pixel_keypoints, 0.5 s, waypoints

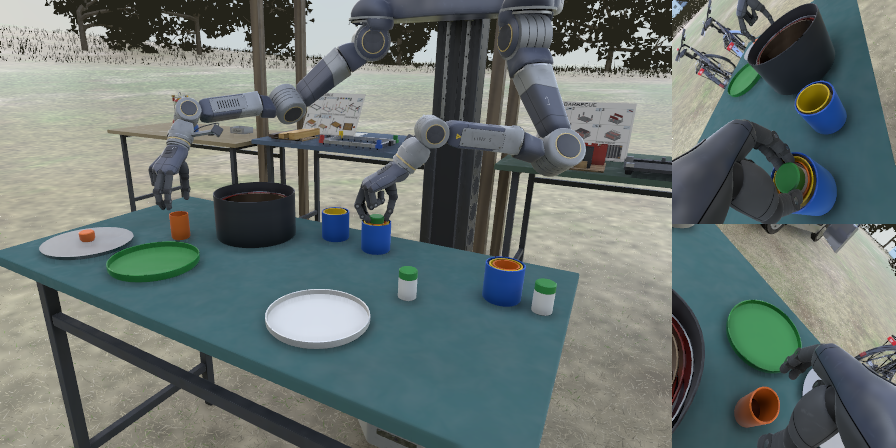R -413 -63 1186, 0 95 32, -26 31 -91, 76, tips 15 1 124, 24 92 125, 6 92 125, -10 40 66, -21 39 59. L 97 -19 1111, -2 94 33, 100 1 2, 28, tips 16 -23 124, 24 -66 125, 6 -67 125, -10 -43 56, -22 -42 51. Base. Camera 426, 0 -95 -32

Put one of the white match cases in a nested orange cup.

R337411509354473500330486518t500508500i500493500m500493500r500500500l500500500 L541414500546487500532487500t501483496i499509498m500507498r500500500l500500500 B500500500
